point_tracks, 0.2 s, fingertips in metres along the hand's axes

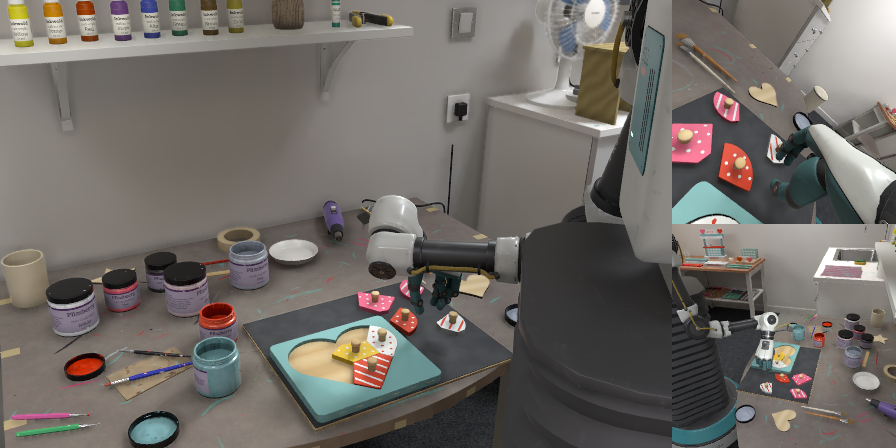R 172 149 1165, 0 92 40, 84 -21 50, 26, tips 15 26 124, 24 67 126, 6 67 125, -10 40 66, -21 39 59. Base. Camera 675, -1 -92 -40
0: (431.9, 244.7, 1.117)
1: (418.3, 306.7, 1.153)
2: (437.3, 299.8, 1.176)
3 thumb: (0.015, 0.026, 0.124)
4 index: (0.024, 0.067, 0.126)
5 middle: (0.006, 0.067, 0.125)
6 ring: (-0.010, 0.040, 0.066)
7 little: (-0.021, 0.039, 0.059)
base: (0.000, 0.000, 0.000)

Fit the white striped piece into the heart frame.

0: (450.8, 240.9, 1.137)
1: (436.9, 301.9, 1.173)
2: (455.3, 295.2, 1.196)
4 index: (0.024, 0.068, 0.126)
